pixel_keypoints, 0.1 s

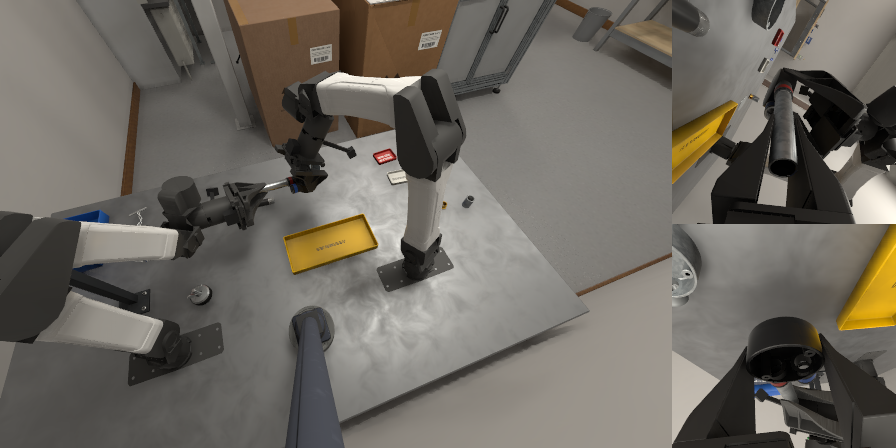R -82 -120 693, -44 67 60, 51 73 -45, 64. L -193 -92 654, 86 -33 40, -1 -78 -63, 19. Camera 630, 0 -51 -86

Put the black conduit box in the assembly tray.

R488378500464421497476447503 L378466499425434484427457514
